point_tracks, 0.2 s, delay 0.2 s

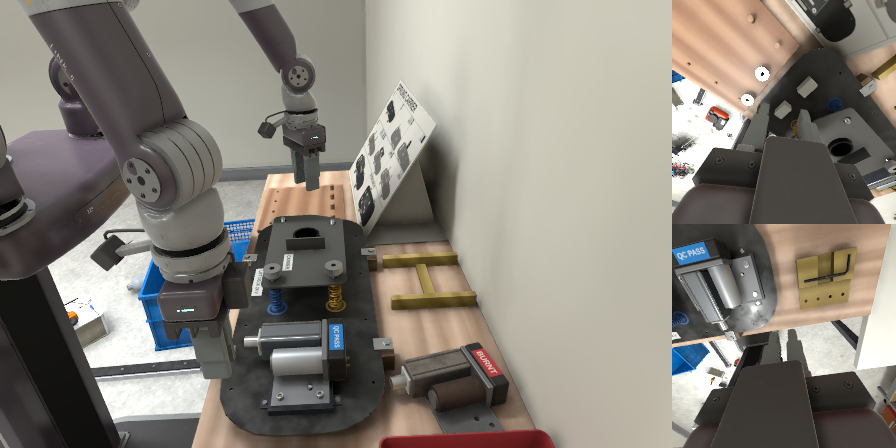R -126 145 488, 5 87 48, 3 48 -88, 13. L -63 -93 977, 4 88 47, 54 38 -75, 41. Base. Camera 497, -5 -87 -48
0: (195.6, 265.8, 0.430)
1: (220.5, 347.3, 0.503)
2: (214.4, 369.9, 0.474)
10: (301.3, 124.9, 0.920)
11: (312.7, 184.2, 0.954)
12: (298.7, 175.4, 1.000)
base: (0.000, 0.000, 0.000)

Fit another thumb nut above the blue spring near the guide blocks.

0: (195.7, 265.7, 0.430)
1: (220.5, 347.4, 0.503)
2: (214.4, 370.0, 0.474)
10: (299.9, 133.6, 0.973)
11: (314.3, 188.1, 1.013)
12: (294.5, 182.0, 1.048)
